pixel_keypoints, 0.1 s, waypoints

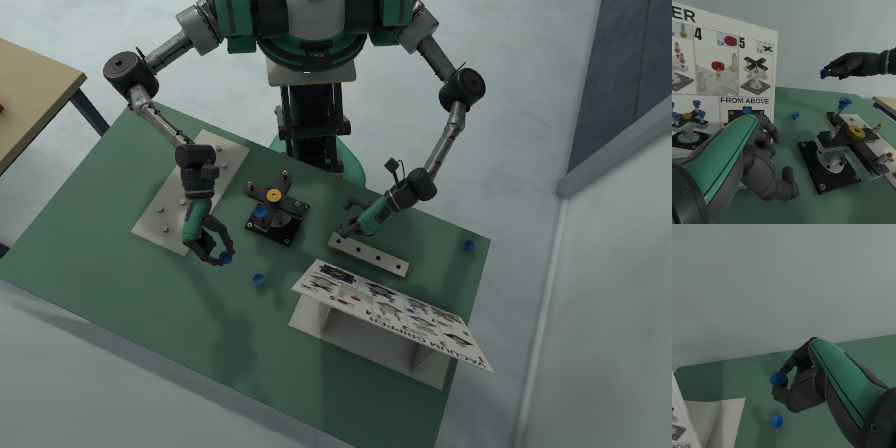R -247 70 826, 54 71 46, -64 70 -33, 7, tips 16 31 124, 15 62 125, 7 45 65, -10 42 58, -21 41 52. L 9 -20 959, -77 -4 64, 36 -86 37, 24, tips 16 -20 107, 17 -74 107, 7 -44 74, -9 -40 66, -21 -39 59. Base. Camera 1004, 8 -37 -92

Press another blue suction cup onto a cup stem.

R370512488412561489406572492t499504499i501495498m500500499r500500501l500500501 L559495499522480501515506497t501501500m500500499r500500499l500500500 B485502460
